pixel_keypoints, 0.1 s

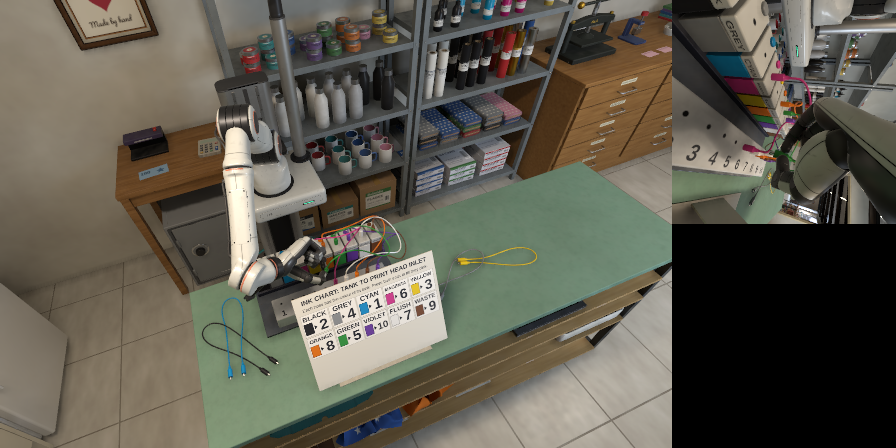R -27 148 1177, 83 38 40, 0 -73 69, 0, tips 25 52 155, 26 79 157, 9 65 88, -14 61 79, -31 59 72. Base. Camera 1960, -7 -68 -73

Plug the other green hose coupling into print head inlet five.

R458557516492578513492571513t501513493i503487492m500499501r500500500l500501499
